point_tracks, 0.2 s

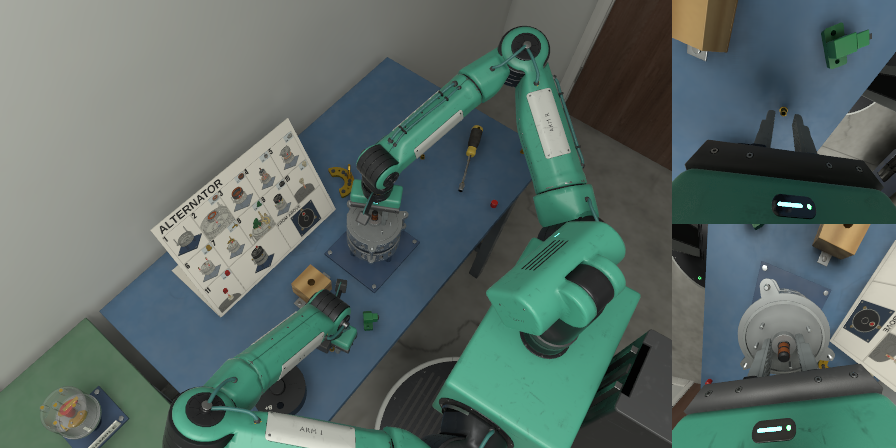R 92 -14 1331, 2 50 87, -98 -15 11, 34. L -10 282 1304, 3 50 86, 89 38 -25, 26. Camera 1306, -2 -50 -87
0: (375.9, 189.4, 1.227)
1: (384.9, 218.8, 1.328)
2: (362.6, 215.4, 1.334)
10: (328.7, 325.9, 1.200)
11: (339.6, 347.8, 1.298)
12: (321.9, 339.2, 1.309)

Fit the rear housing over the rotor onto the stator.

0: (376.0, 189.6, 1.227)
1: (387.5, 219.3, 1.328)
2: (360.3, 215.2, 1.335)
10: (328.7, 325.8, 1.200)
11: (339.5, 347.8, 1.298)
12: (321.9, 339.2, 1.310)
